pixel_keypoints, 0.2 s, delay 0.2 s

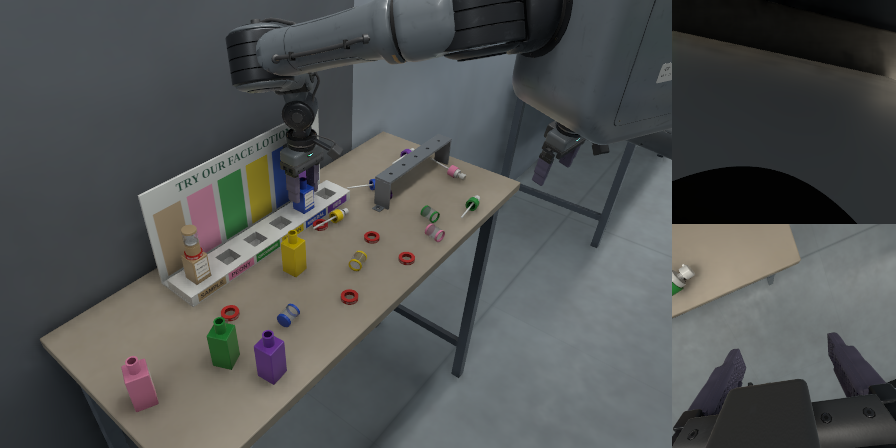R 517 -130 1290, -2 66 75, 78 -46 42, 94. L -78 -79 1286, -1 80 61, 64 -46 61, 53. Base. Camera 1611, 0 -80 -60

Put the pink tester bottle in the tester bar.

R731358500 L464357476477416480454437475
